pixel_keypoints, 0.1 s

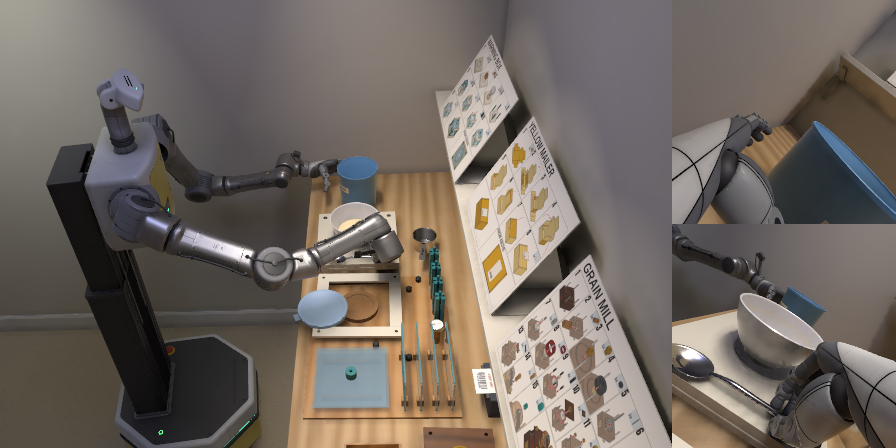R 126 103 2059, -3 60 80, -2 -80 60, 6, tips 17 40 134, 25 62 135, 6 62 134, -11 59 132. L 36 -164 2348, 71 57 -42, -70 47 -54, 104, tips 6 38 116, 25 -142 112, 7 -143 112, -11 -143 108. Base. Camera 1432, -6 -78 -63

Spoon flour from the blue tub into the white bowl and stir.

R541513500538553499537539501t499494500i500506500m500506501r500506500 L486407500t500502499i500501501m500500500r500500500 B500500500
